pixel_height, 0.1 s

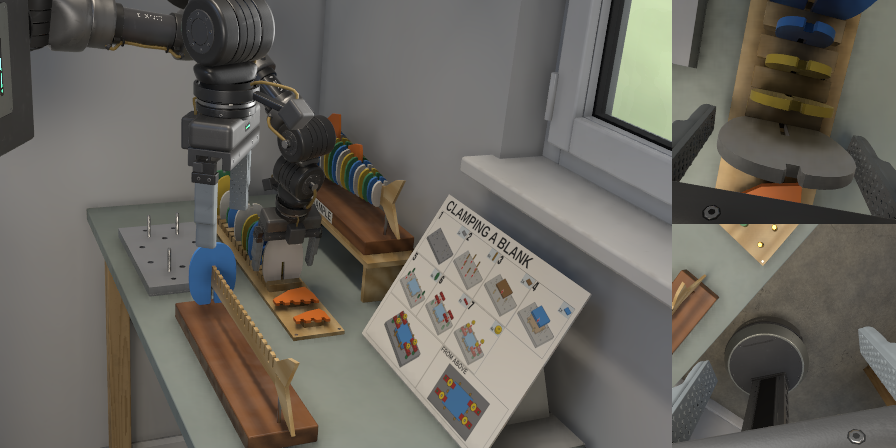R -99 393 996, 0 100 0, -19 0 -98, 110. L -53 773 1740, -11 96 25, 93 1 38, 101. Base. Camera 835, 2 37 93, 100 -7 0

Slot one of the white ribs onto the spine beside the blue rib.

R222216442 L282261062500500500500 B500500500
